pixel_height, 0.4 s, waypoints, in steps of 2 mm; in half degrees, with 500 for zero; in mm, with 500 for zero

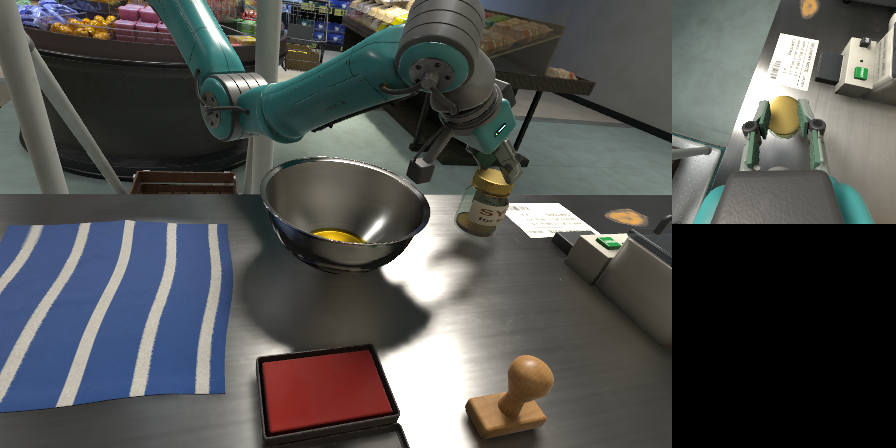R 261 193 497, 66 65 39, 51 0 -86, 36. Camera 1213, 8 54 83, 99 -14 0

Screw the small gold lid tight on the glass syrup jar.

R493178499500515503502
